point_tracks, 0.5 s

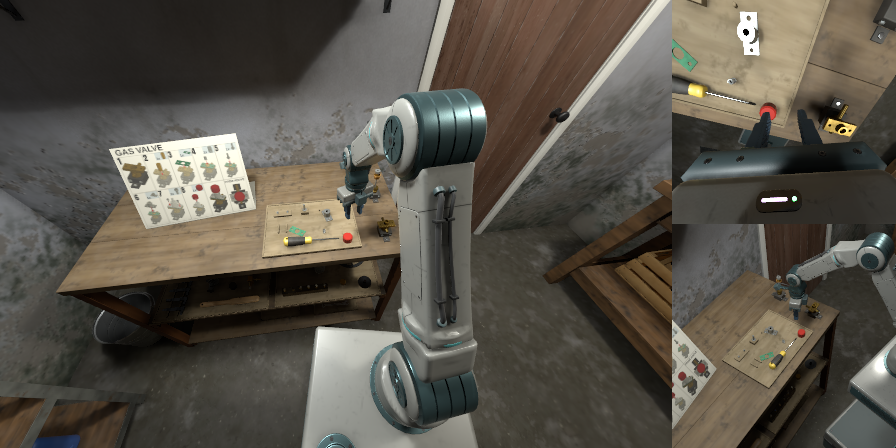R 62 -39 789, 1 65 76, 87 -38 31, 38. Camera 691, 0 -64 -77
0: (354.7, 185.5, 0.697)
1: (345.5, 214.8, 0.780)
2: (359.5, 208.9, 0.798)

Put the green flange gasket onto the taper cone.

0: (313.6, 188.6, 0.706)
1: (310.3, 218.9, 0.783)
2: (321.6, 209.7, 0.812)
